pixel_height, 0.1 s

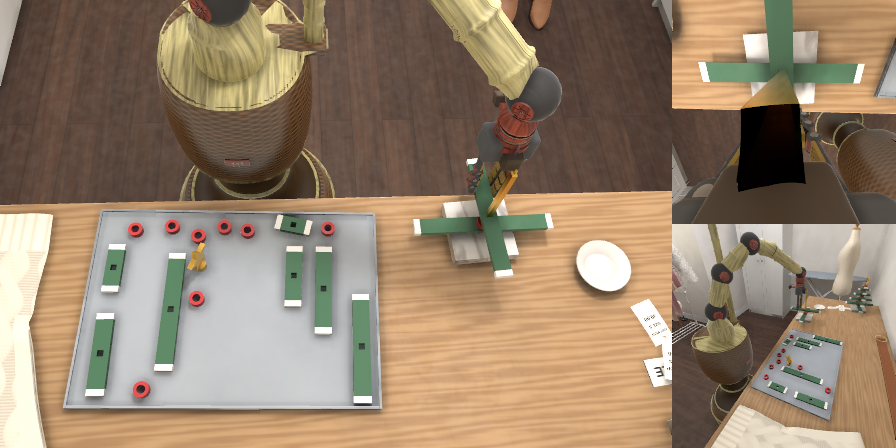R 327 981 559, -1 100 0, -99 -1 -12, 31. Base. Camera 1080, 3 90 43, 100 -4 0

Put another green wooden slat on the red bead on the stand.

R481187085500500500469 B500500500
